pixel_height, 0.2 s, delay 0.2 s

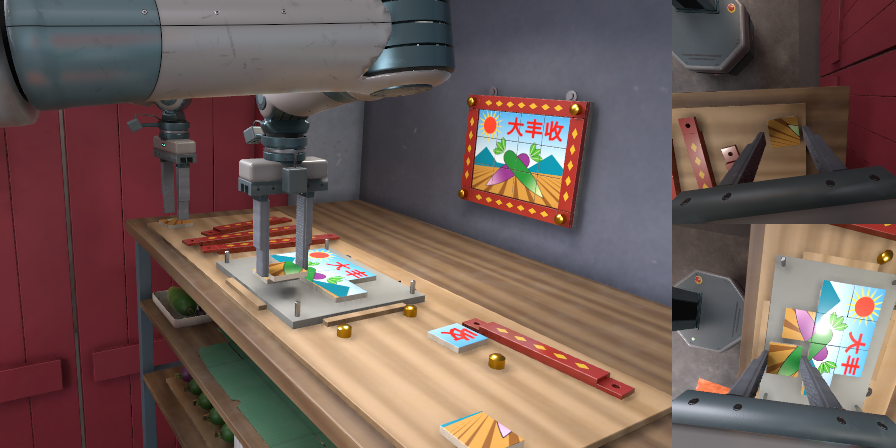R -71 286 869, 0 100 0, 85 0 53, 57. L -352 308 1294, 0 100 0, -61 0 79, 68. Base. Camera 350, 1 24 97, 100 -4 0

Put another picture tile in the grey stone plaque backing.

R281271052500500500490 L175210042 B500500500
